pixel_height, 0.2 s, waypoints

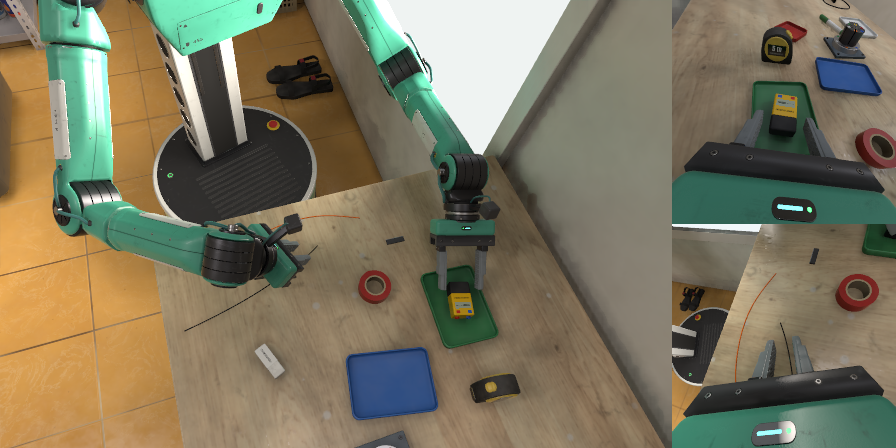R -17 809 373, 48 78 41, 65 0 -76, 25. L 294 817 324, 4 55 -84, -100 1 -4, 60. Camera 854, 6 88 48, 100 -7 0

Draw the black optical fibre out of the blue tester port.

R291241115507500492500 L469252107501501500500
